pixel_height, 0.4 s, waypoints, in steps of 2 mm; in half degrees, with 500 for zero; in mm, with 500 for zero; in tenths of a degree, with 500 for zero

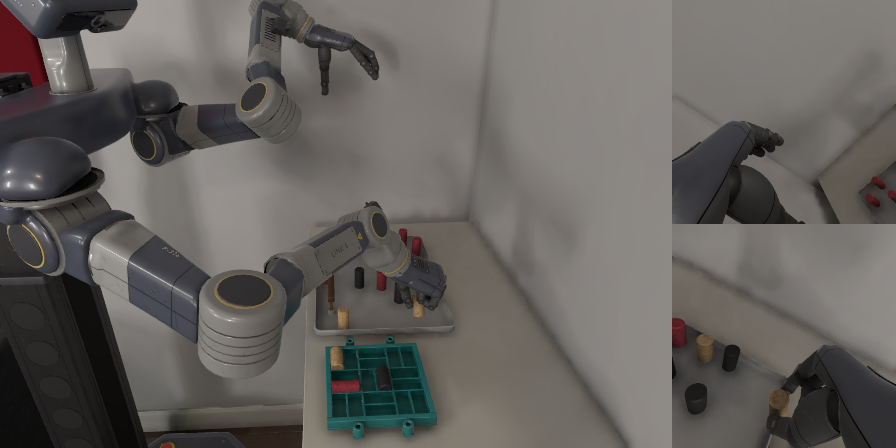R 150 542 735, 0 97 24, 100 -1 4, 8, tips 15 30 125, 15 62 126, 7 44 65, -10 42 58, -22 41 52. L 26 184 1073, 31 95 9, -95 30 10, 96, tips 15 12 123, 21 -106 124, 4 -106 125, -13 -107 122, -28 -104 102. Base. Camera 1471, -1 45 89, 100 2 0

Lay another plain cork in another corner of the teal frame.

R414312465447503495492t501510497i501491497m500500499r500500500l500500500 L348081644 B500500500
